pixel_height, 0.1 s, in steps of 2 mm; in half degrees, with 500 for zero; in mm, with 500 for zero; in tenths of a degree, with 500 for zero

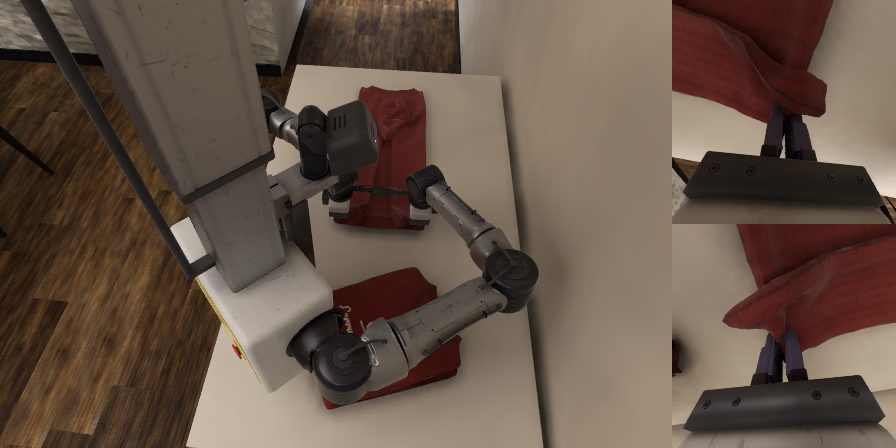R 200 1045 752, 0 100 9, 11 -9 99, 8. L -12 1043 777, 1 100 8, -11 8 -99, 8. Base. Camera 1905, -2 82 58, 100 3 0

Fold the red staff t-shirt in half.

R417215439504499500499 L341209440504499500499 B500500500
